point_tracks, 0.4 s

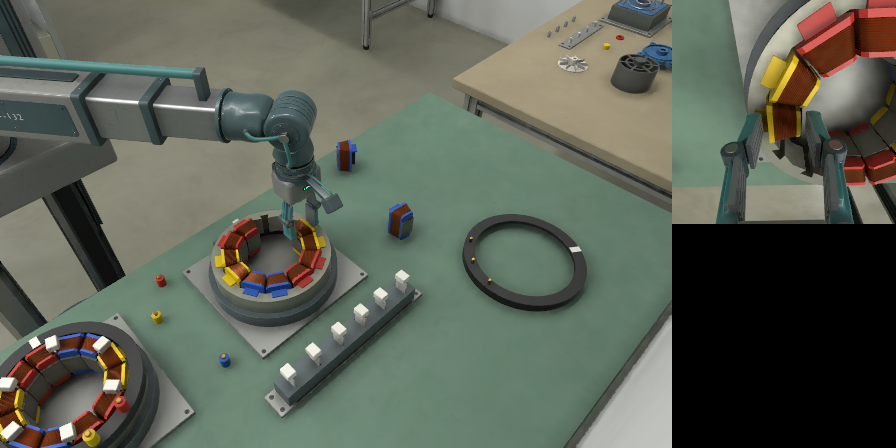R -64 1 936, 2 68 73, -72 51 -46, 40. Base. Camera 767, -1 -69 -73
0: (295.3, 174.0, 0.849)
1: (312.4, 215.0, 0.950)
2: (287.5, 231.8, 0.922)
base: (0.000, 0.000, 0.000)

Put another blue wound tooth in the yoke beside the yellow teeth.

0: (295.1, 162.4, 0.834)
1: (312.6, 205.4, 0.936)
2: (287.0, 222.2, 0.908)
